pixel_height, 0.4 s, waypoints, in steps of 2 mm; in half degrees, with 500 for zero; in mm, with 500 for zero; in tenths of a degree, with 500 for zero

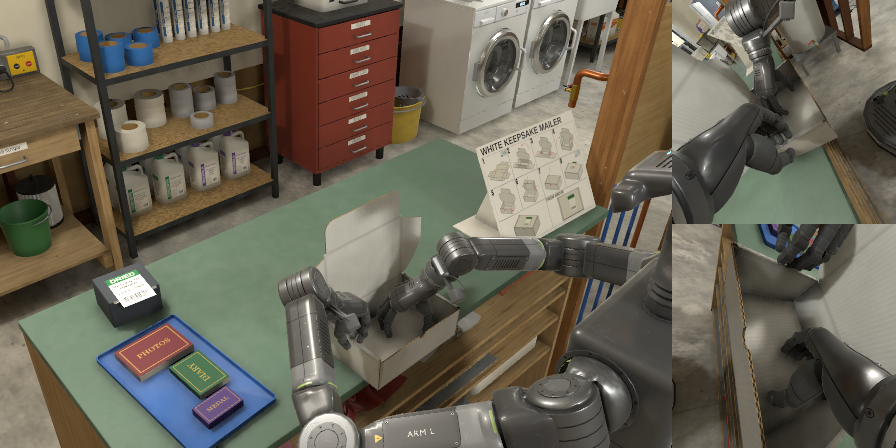R 174 988 1089, 7 100 4, -100 7 -4, 67, tips 15 6 124, 21 88 126, 4 88 125, -13 89 122, -28 90 109. L 44 914 974, 4 100 5, -69 6 -72, 14, tips 17 -34 123, 24 -63 125, 5 -62 124, -12 -64 122, -27 -66 109. Base. Camera 1869, 1 54 84, 100 -1 0

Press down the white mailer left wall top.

R407333435501501496506t500501500i501512498m500501501r500500500l500500500 L350347467500500500506t499504501i497499500m499497501r500500500l500499500 B500500500
